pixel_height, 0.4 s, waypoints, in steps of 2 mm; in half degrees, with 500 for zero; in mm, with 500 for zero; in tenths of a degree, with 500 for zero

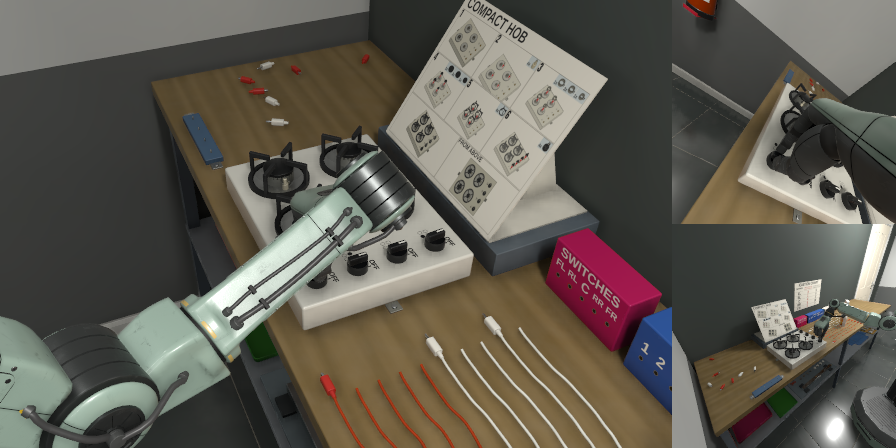R -25 657 696, -3 100 6, -35 -7 94, 0, tips 19 42 148, 22 66 151, 8 53 80, -13 50 71. Base. Camera 1559, 0 64 77, 100 -1 0

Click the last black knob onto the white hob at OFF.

R314262452500500500500t501500500i499501500m500501499r500500499 B500500500
